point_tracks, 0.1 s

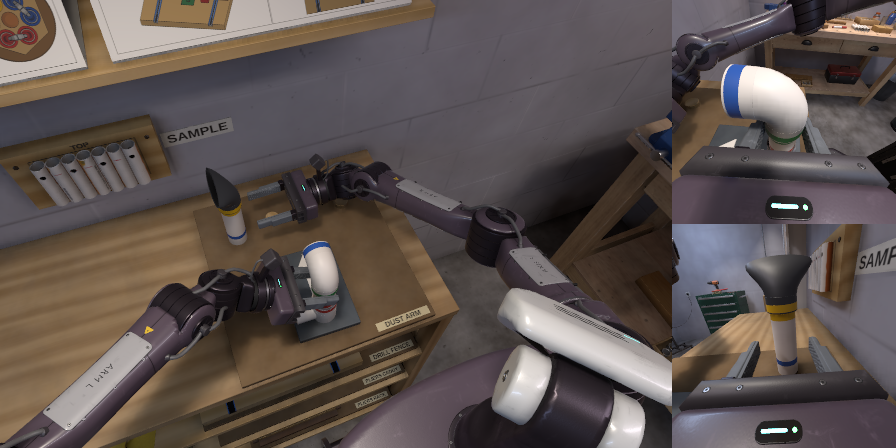R -170 -33 1009, -93 31 -20, -37 -77 51, 70. L -19 116 861, 82 1 57, 35 79 -51, 49. Base. Camera 921, 3 -56 -83
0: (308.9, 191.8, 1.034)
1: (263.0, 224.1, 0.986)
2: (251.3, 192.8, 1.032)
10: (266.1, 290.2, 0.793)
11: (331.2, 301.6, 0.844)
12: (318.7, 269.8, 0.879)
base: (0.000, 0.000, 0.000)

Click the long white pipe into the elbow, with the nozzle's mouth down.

0: (308.7, 191.7, 1.034)
1: (262.8, 223.9, 0.986)
2: (251.1, 192.6, 1.033)
10: (265.8, 289.0, 0.793)
11: (330.4, 298.1, 0.844)
12: (319.9, 270.8, 0.875)
